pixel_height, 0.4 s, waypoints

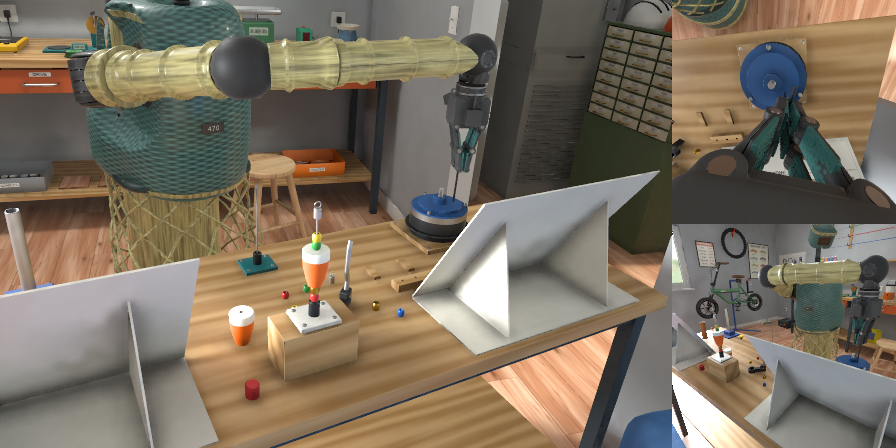R 298 419 1203, 1 100 0, 100 -1 9, 3. Camera 613, 2 44 90, 100 -5 0

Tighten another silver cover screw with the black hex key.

R463161193500500500497
